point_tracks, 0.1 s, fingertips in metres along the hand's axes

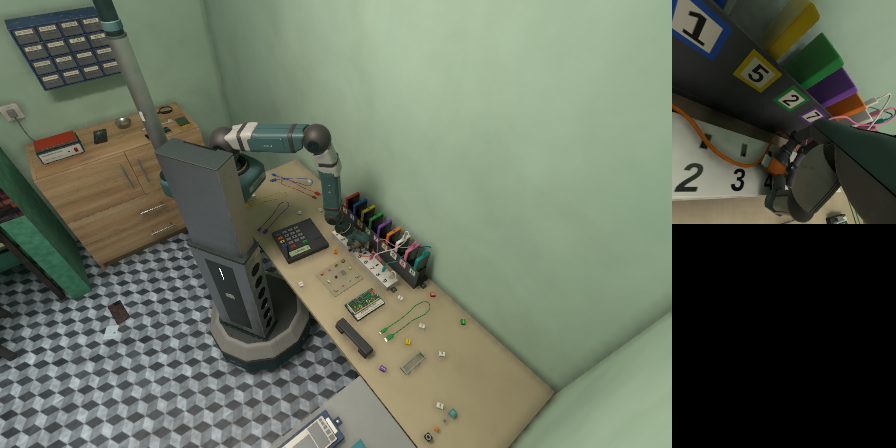R 102 123 1559, -1 81 58, 100 -3 5, 2, tips 18 28 107, 22 55 111, 6 36 100. Base. Camera 1249, 1 -69 -73
0: (359.3, 229.1, 1.489)
1: (355.6, 251.0, 1.559)
2: (360.6, 250.8, 1.560)
3 thumb: (0.018, 0.028, 0.107)
4 index: (0.022, 0.055, 0.111)
5 middle: (0.006, 0.036, 0.100)
base: (0.000, 0.000, 0.000)

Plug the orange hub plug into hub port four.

0: (359.0, 229.8, 1.492)
1: (355.1, 251.6, 1.561)
2: (360.2, 251.4, 1.562)
3 thumb: (0.018, 0.027, 0.107)
4 index: (0.023, 0.056, 0.111)
